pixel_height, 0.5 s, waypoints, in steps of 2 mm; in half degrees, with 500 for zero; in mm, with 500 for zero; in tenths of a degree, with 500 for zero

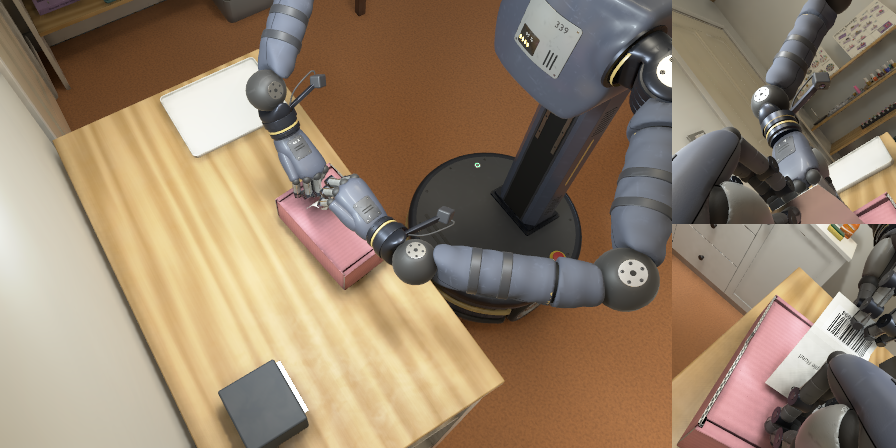R -55 1027 642, 2 100 -2, 60 -3 -80, 0, tips 13 43 123, 22 48 125, 4 52 125, -12 51 121, -27 53 110. L -5 938 569, -45 72 53, 46 69 -56, 0, tips 14 -39 123, 21 -50 124, 4 -51 125, -12 -47 121, -28 -49 110. Base. Camera 1891, -1 88 47, 100 1 0

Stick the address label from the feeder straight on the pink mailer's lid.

R313186428500501499500t502511496i499499499m500499499r500500500l500500500 L335193470500498500500t501493498i500504498m500501499r500499500l500500500 B500500500
